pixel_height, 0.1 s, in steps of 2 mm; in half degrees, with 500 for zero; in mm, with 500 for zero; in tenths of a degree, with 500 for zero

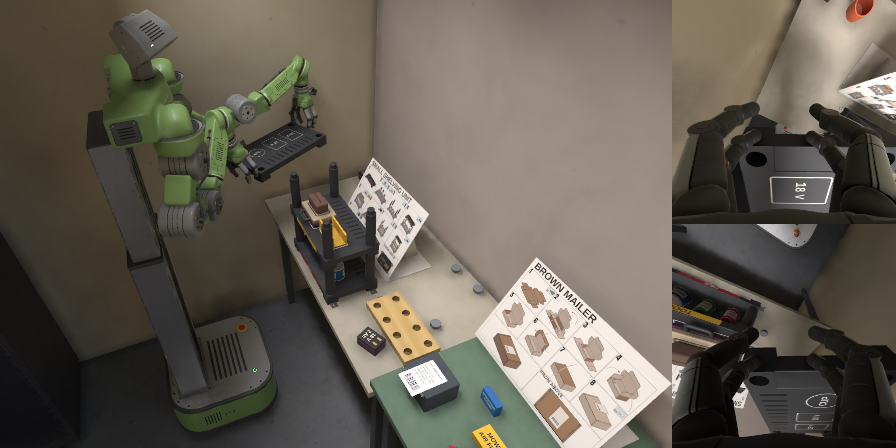R -367 925 1486, 19 96 20, -76 1 65, 54, tips 19 -35 146, 18 35 146, -18 36 146, -18 -36 146. L -166 915 1872, 0 100 1, 76 0 -65, 55, tips 18 36 147, 18 -35 147, -18 -36 147, -18 35 146. Base. Camera 2022, -2 62 78, 100 3 0

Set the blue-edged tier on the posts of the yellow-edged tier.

R246171551503501499500t500501500i500500500m500502500r500513497 L303125552498502501501t500500500i500500500m500506499r500508500 B494497503
